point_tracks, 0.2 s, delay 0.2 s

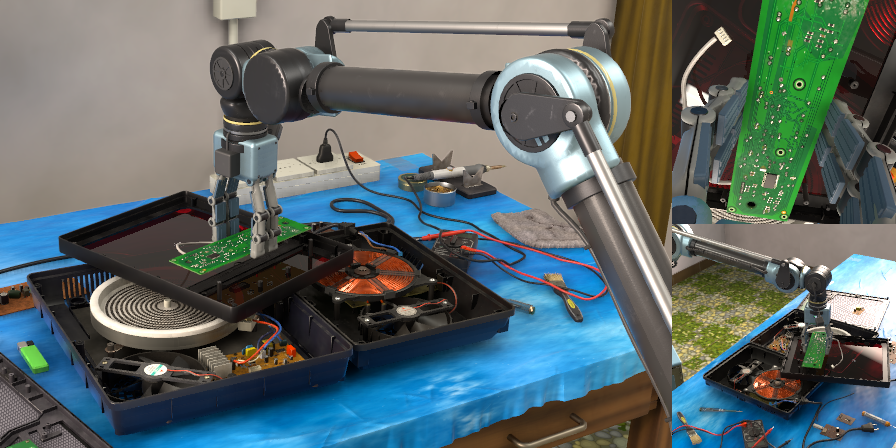R -136 16 1666, -4 92 39, 77 27 -57, 65. Camera 772, 4 -92 -38
0: (244.3, 157.4, 1.619)
1: (223.3, 225.6, 1.690)
2: (264.7, 241.6, 1.642)

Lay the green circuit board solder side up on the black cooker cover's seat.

0: (248.2, 158.4, 1.615)
1: (229.0, 228.0, 1.683)
2: (267.1, 241.5, 1.641)
